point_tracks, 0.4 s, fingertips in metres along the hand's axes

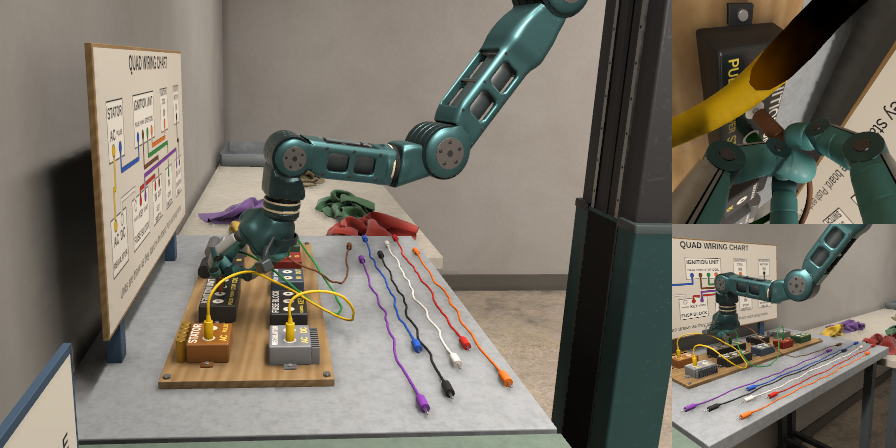R -194 81 1108, -71 58 40, -62 -78 4, 5, tips 0 15 131, 8 5 150, -8 4 150. Base. Camera 1310, 3 -97 -24
0: (267.4, 229.9, 1.060)
1: (224.7, 276.8, 1.107)
2: (215.6, 265.1, 1.108)
3 thumb: (0.000, 0.015, 0.131)
4 index: (0.008, 0.005, 0.150)
5 middle: (-0.008, 0.004, 0.150)
base: (0.000, 0.000, 0.000)

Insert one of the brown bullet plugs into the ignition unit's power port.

0: (267.4, 240.6, 1.066)
1: (226.1, 288.4, 1.113)
2: (215.2, 274.6, 1.115)
4 index: (-0.011, -0.006, 0.137)
5 middle: (0.011, -0.006, 0.137)
